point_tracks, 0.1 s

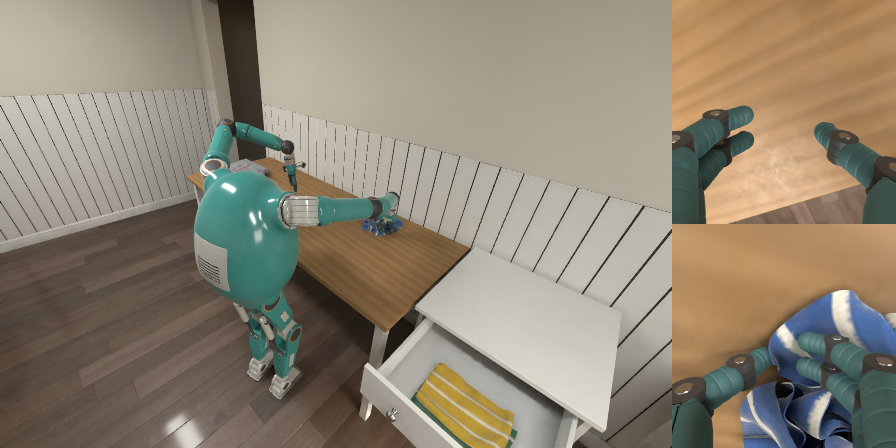R 282 44 1579, -1 74 67, -88 -32 34, 19, tips 0 -17 142, 12 19 144, -12 17 144. L -236 -215 1589, 6 76 64, 29 60 -75, 49, tips 0 34 145, 12 -32 147, -12 -33 147. Base. Camera 1666, 5 -85 -52
0: (387.9, 214.7, 1.499)
1: (388.3, 231.9, 1.573)
2: (381.8, 229.7, 1.586)
3: (0.000, -0.017, 0.142)
4: (0.012, 0.019, 0.144)
5: (-0.012, 0.017, 0.144)
10: (290.0, 166.3, 1.512)
11: (294.6, 188.3, 1.564)
12: (292.4, 182.2, 1.615)
13: (0.000, 0.034, 0.145)
14: (0.012, -0.032, 0.147)
15: (-0.012, -0.033, 0.147)
base: (0.000, 0.000, 0.000)

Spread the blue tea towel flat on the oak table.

0: (387.7, 214.9, 1.500)
1: (388.1, 232.2, 1.574)
2: (381.5, 229.8, 1.588)
3: (0.000, -0.019, 0.144)
4: (0.012, 0.018, 0.145)
5: (-0.012, 0.017, 0.145)
10: (290.1, 166.4, 1.513)
11: (294.6, 188.4, 1.564)
12: (292.4, 182.3, 1.616)
15: (-0.012, -0.034, 0.147)
